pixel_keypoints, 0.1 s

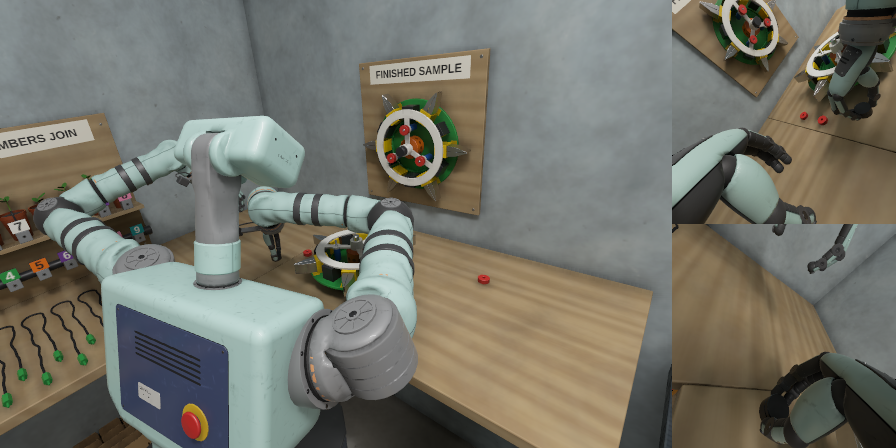R -164 82 956, 11 90 41, -11 -40 91, 21, tips 13 22 104, 20 55 106, 5 55 105. L -306 -39 1010, 11 91 40, -90 26 -35, 49, tips 13 -9 104, 20 -70 105, 5 -70 105. Base. Camera 1363, -11 -91 -41

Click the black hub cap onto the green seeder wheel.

R444466479452532486451525473t501513496i499493498m500494498 L383418500383482501404475498t500500501i500500500m500500500 B500500500
